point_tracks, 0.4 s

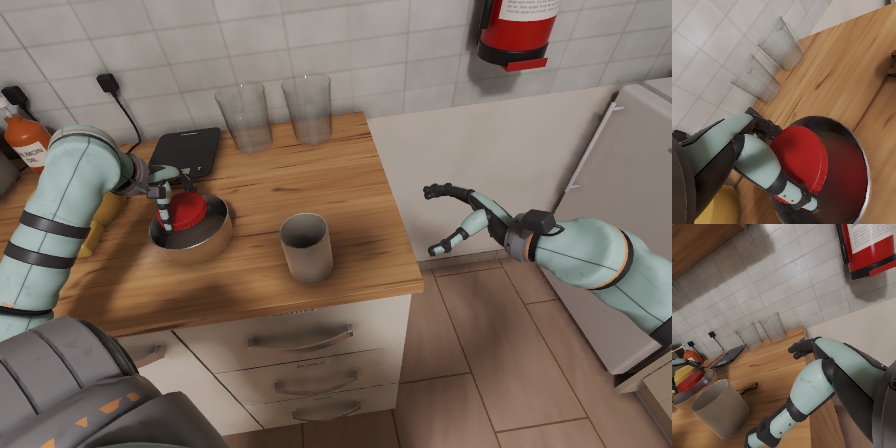R 138 -7 507, -90 20 38, 12 -73 67, 81, tips 13 -20 98, 18 99 98, 4 100 99. L -286 -30 635, 8 69 72, -14 72 -68, 81, tips 13 11 103, 18 -84 106, 4 -82 105. Camera 500, -8 -68 -72
0: (517.1, 199.8, 0.461)
1: (429.9, 244.6, 0.474)
2: (425.8, 195.5, 0.541)
3: (0.013, -0.020, 0.098)
4: (0.018, 0.099, 0.098)
5: (0.004, 0.100, 0.099)
10: (150.7, 152.6, 0.548)
11: (168.1, 226.6, 0.600)
12: (192.3, 189.1, 0.669)
13: (0.013, 0.011, 0.103)
14: (0.018, -0.084, 0.106)
15: (0.004, -0.082, 0.105)

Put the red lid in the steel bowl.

0: (517.0, 199.8, 0.461)
1: (429.8, 244.6, 0.474)
2: (425.7, 195.5, 0.541)
5: (0.004, 0.100, 0.100)
10: (163.4, 176.0, 0.582)
11: (180.6, 241.2, 0.639)
12: (199.4, 209.3, 0.697)
13: (0.012, 0.000, 0.105)
14: (0.016, -0.073, 0.107)
15: (0.005, -0.074, 0.105)
